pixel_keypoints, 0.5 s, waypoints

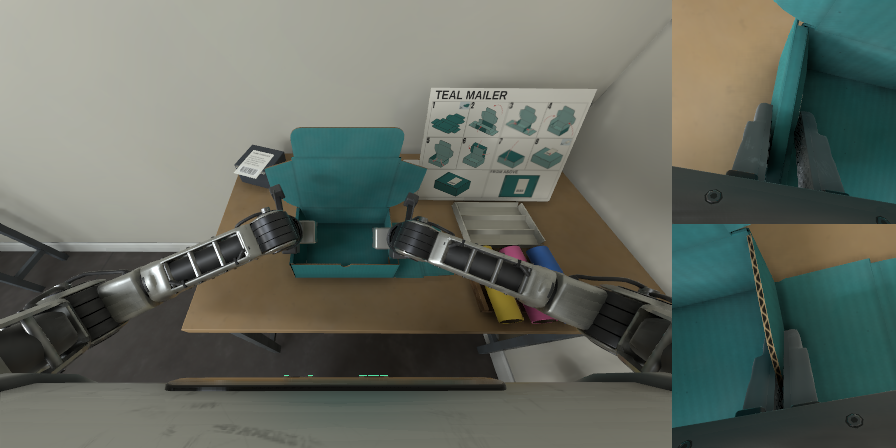R 141 34 605, 0 2 100, 100 0 0, 3. L -94 22 581, 4 4 100, 100 -2 -4, 19. Base. Head 0 55. Camera 535, 0 -57 -82

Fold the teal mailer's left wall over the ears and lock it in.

R562524518548520515553520515 L458512514466514513459514507 B500500500
